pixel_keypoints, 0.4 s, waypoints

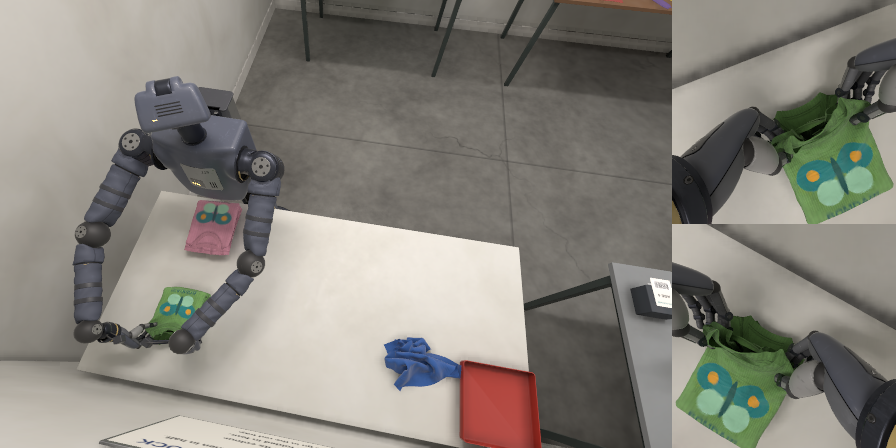R -682 387 1157, 39 -25 88, -1 96 28, 4, tips 15 39 123, 21 58 125, 4 58 125, -12 53 121, -28 55 109. L -558 399 1152, -27 -32 91, 15 -95 -28, 4, tips 15 -39 123, 21 -58 125, 4 -58 125, -12 -54 122, -28 -56 110. Base. Camera 1298, 1 -42 -91

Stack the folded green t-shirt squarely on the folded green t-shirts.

R287683502318651502319655500t501511496i499494498m500497499r500500500l500500500 L345692502351656503351660500t502490496i499507498m500502499r500499500 B500500500
